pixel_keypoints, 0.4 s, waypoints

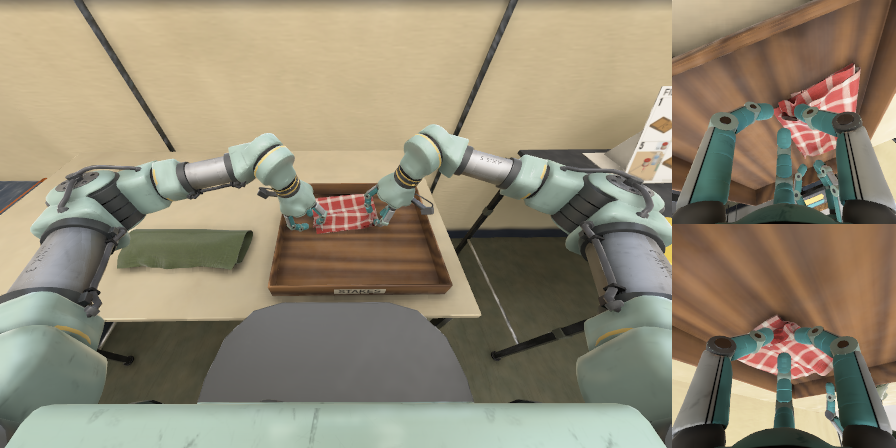R 118 -29 639, -27 49 83, -87 24 -43, 29, tips 0 -22 147, 20 11 147, -19 11 146. L -70 -13 624, 24 45 86, -24 -83 50, 28, tips 0 22 147, 20 -11 147, -19 -11 147. Base. Head 0 50. Camera 528, 0 -64 -77

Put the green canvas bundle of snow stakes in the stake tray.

R582397442565453433551455428i500500500m501500500 L435411429455458424457474418t500500500i500500500m500500500 B500500500
